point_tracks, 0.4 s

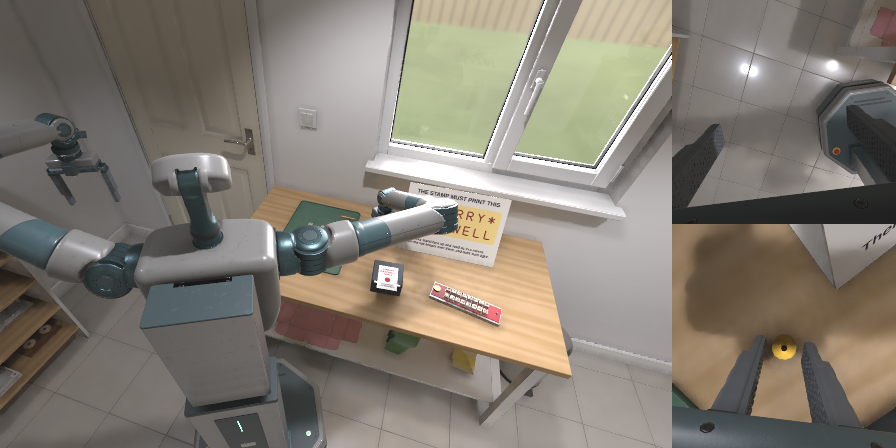R 200 85 1528, -3 74 68, 47 61 -64, 38. L -811 -84 1134, -4 74 67, 98 -9 16, 128. Base. Camera 1112, 4 -74 -67
0: (382.5, 222.2, 1.447)
1: (375.6, 237.6, 1.547)
2: (382.6, 245.9, 1.510)
10: (76.7, 167.7, 1.054)
11: (117.6, 196.2, 1.146)
12: (69.4, 199.7, 1.123)
base: (0.000, 0.000, 0.000)

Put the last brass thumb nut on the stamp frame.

0: (382.0, 224.1, 1.454)
1: (375.2, 239.3, 1.554)
2: (382.2, 247.6, 1.517)
10: (76.6, 167.7, 1.053)
11: (117.5, 196.2, 1.146)
12: (69.3, 199.8, 1.123)
